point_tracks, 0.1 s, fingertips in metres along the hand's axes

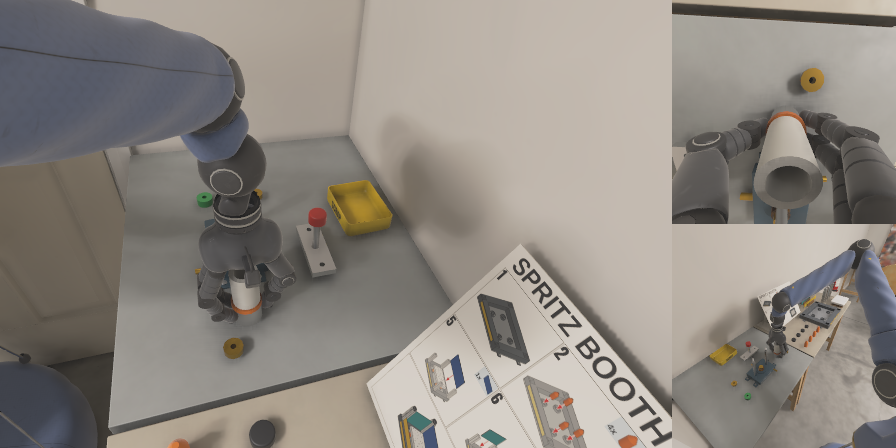R -140 123 649, -8 73 68, -95 14 -26, 33, tips 0 -28 176, 15 28 178, -15 26 178. Base. Camera 578, 8 -73 -68
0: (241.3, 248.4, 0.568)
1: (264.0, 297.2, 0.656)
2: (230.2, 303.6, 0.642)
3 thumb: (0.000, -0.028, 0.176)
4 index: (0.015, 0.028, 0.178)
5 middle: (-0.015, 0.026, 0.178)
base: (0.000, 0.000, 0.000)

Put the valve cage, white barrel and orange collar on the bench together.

0: (241.2, 248.5, 0.568)
1: (258.5, 298.2, 0.654)
2: (235.6, 302.6, 0.645)
3 thumb: (0.000, -0.029, 0.179)
4 index: (0.015, 0.030, 0.180)
5 middle: (-0.015, 0.027, 0.179)
